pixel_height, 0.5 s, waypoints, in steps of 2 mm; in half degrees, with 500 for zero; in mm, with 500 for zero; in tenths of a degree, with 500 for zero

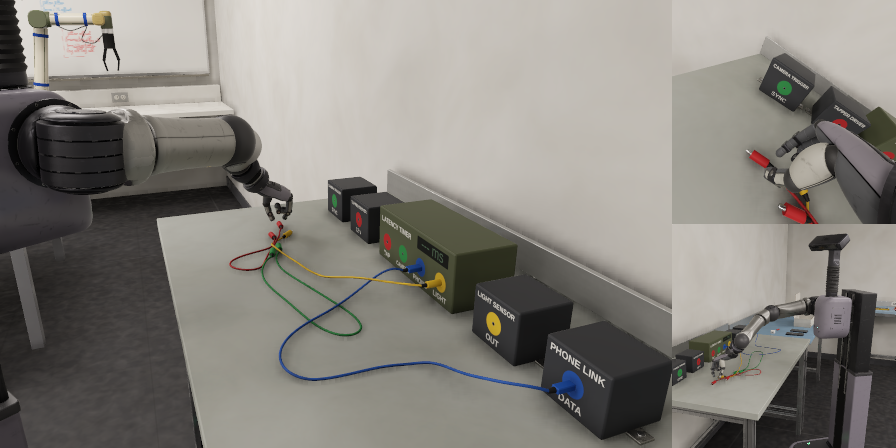R -147 435 1285, -6 96 28, 98 0 22, 9, tips 12 24 105, 13 55 105, 5 37 60, -8 34 55. Base. Camera 1292, 0 33 94, 100 1 0

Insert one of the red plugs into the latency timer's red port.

R272224430499476501499t500500500i499500500m500500503r500500501 B500500500
